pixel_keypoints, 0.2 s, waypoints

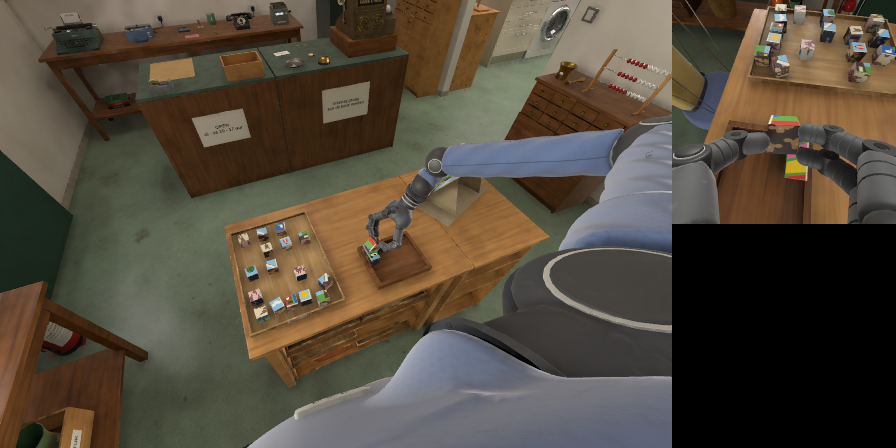R 150 62 1020, -51 72 47, -44 -69 58, 32, tips 0 -28 159, 15 26 160, -15 26 160. Base. Head -28 50. Camera 959, 0 -64 -77

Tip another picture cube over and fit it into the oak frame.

R573496510549530504546519497t500506497i500495498m500496498 B500500500 E500500
